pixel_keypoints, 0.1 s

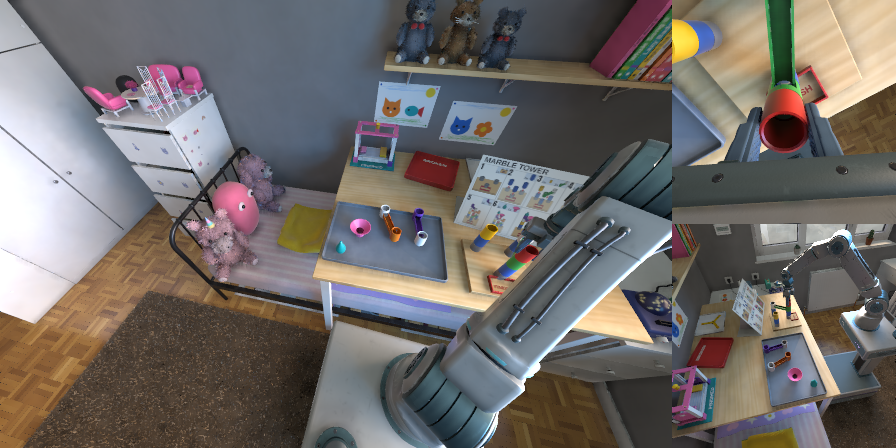R 604 92 707, 0 64 77, 77 49 -40, 38. Base. Camera 784, 0 -63 -77

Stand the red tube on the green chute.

R715510513678539508695551514 B500500500
